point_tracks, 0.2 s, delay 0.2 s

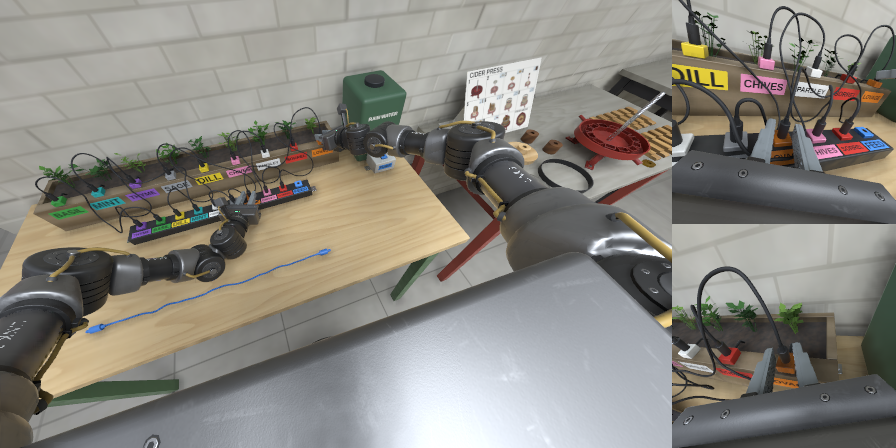R -53 -326 823, -59 -35 72, 76 -54 36, 25. L -300 -98 769, -1 -72 69, 100 -1 1, 24. Base. Camera 636, 0 -56 -83
0: (340.6, 136.6, 0.736)
1: (315.8, 136.8, 0.815)
2: (325.3, 131.9, 0.831)
10: (237.4, 219.1, 0.686)
11: (254.0, 194.3, 0.769)
12: (241.0, 194.4, 0.769)
base: (0.000, 0.000, 0.000)

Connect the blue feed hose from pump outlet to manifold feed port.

0: (349.1, 134.6, 0.701)
1: (322.8, 138.6, 0.785)
2: (332.1, 132.6, 0.800)
10: (228.5, 227.8, 0.645)
11: (249.1, 204.0, 0.737)
12: (235.4, 203.1, 0.735)
